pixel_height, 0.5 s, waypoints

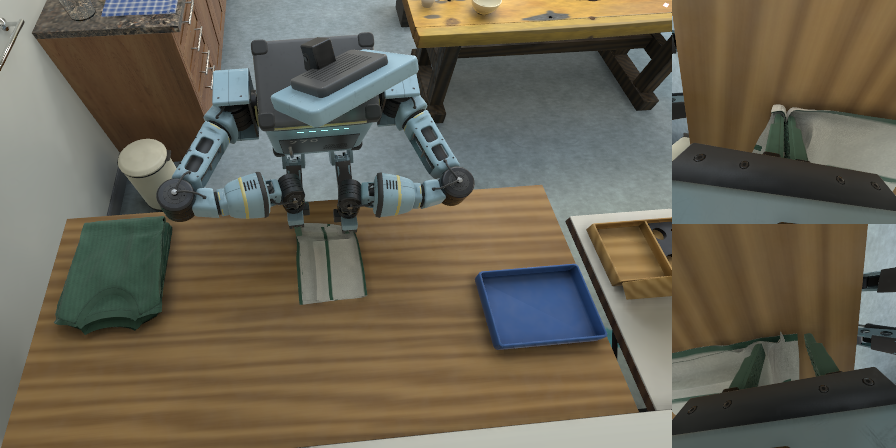R -120 1144 643, 2 100 0, -12 0 99, 56. L 42 1157 633, -2 100 0, 11 0 -99, 4. Base. Camera 1172, 1 87 49, 100 -1 0

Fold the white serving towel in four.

R299227045500500501489 L346229011500500500502 B500500500
